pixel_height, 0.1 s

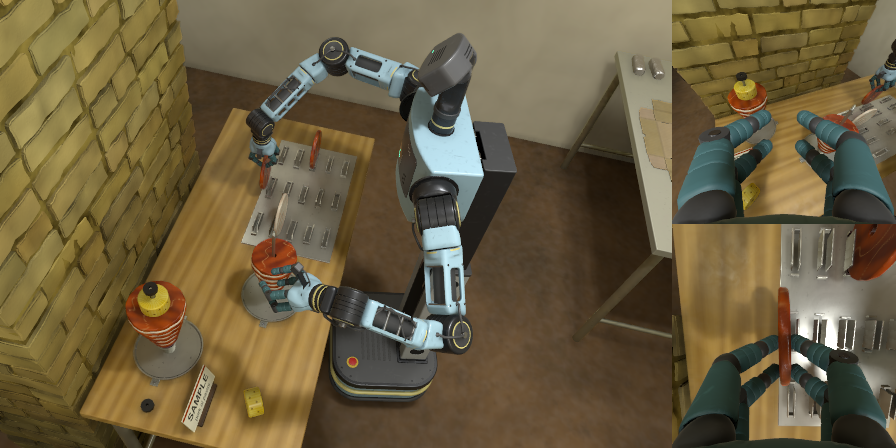R -105 1374 1338, 4 97 25, 98 0 -17, 6, tips 18 -10 130, 19 12 131, -19 12 130, -19 -10 130. L -33 1091 670, -73 48 49, 56 0 83, 26, tips 19 21 131, 19 -21 131, -19 -21 131, -19 21 131. Base. Camera 1531, 8 78 62, 99 -10 0

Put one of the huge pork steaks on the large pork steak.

R264151192500500500494t500517491i500473484m500475486r500525485 L273283440500500500499t500500500i500500499m500500500r500500500 B500500500
